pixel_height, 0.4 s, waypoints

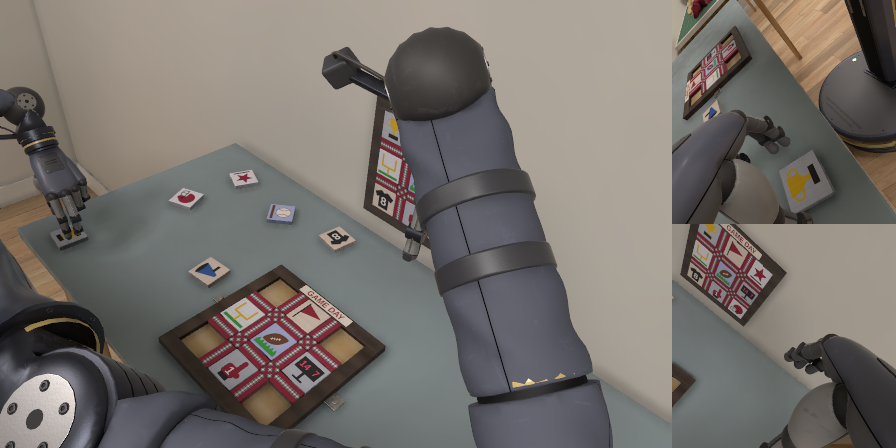R 136 344 444, 0 100 0, 64 0 77, 96, tips 15 -12 123, 21 106 124, 4 106 125, -13 107 122, -28 104 102. L -489 675 817, 1 100 0, -67 1 74, 72, tips 15 -4 125, 24 -90 126, 6 -90 126, -10 -40 66, -21 -39 60. Camera 721, 4 62 78, 100 -7 0

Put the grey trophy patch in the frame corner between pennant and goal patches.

R441222377500500500500t500500500 L063223036500500501495t500496500i500503500m500505500r500500500l500500499
